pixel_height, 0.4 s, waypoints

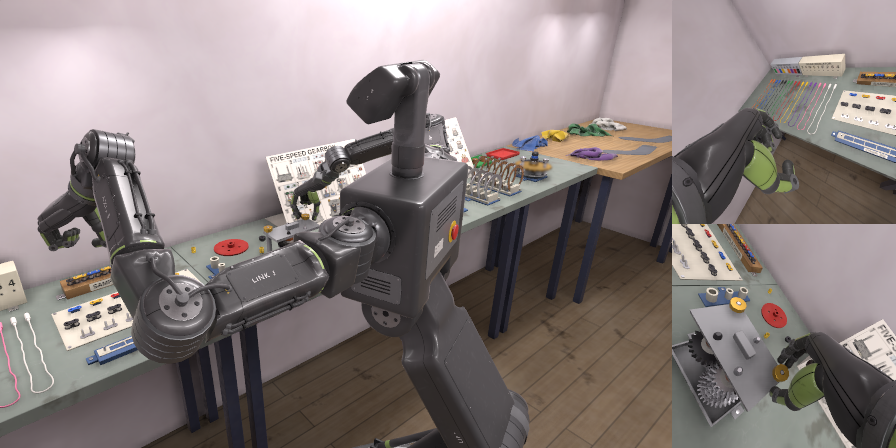R -99 615 1399, 0 100 1, -92 0 39, 38, tips 15 20 124, 23 73 125, 6 73 125, -10 41 66, -21 39 59. L -455 393 751, 0 98 18, 100 0 0, 23, tips 17 -20 107, 16 -73 108, 6 -44 74, -10 -40 66, -22 -39 60. Base. Camera 769, 0 42 91, 100 1 0

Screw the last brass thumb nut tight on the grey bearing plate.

R305214154500437500499t500500500i500500500m500501500r500500500l500500499 L082248376500500500501t500500500i500500500m500500500l501500499 B500500500
